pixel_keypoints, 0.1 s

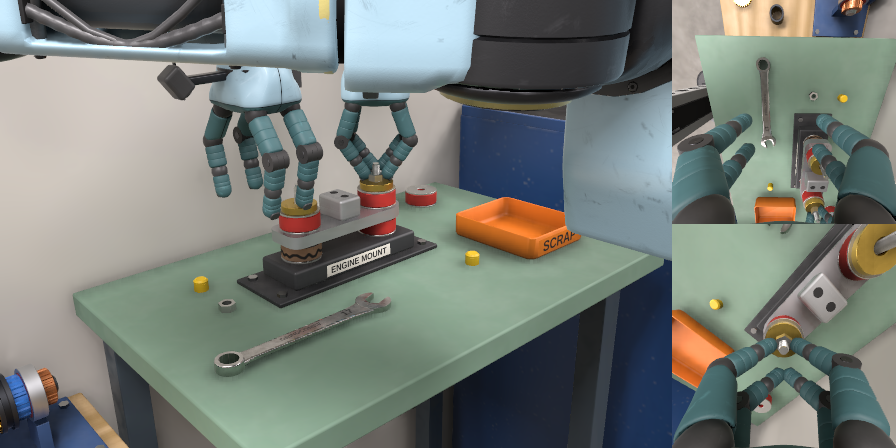R 52 -74 874, 4 94 35, -99 -1 12, 12, tips 19 -14 131, 19 14 131, -19 6 130, -19 -6 130. L -71 -33 667, 3 94 35, -64 -25 73, 66, tips 19 41 131, 19 -41 131, -19 -41 131, -19 41 131. Base. Camera 346, -4 -94 -35

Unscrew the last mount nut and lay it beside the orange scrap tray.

R539266500548410501533410499t500503499i500496499m500497499r500503499 L417258500404433498451461503t500500500i500500500m500500500r500499500 B500500500
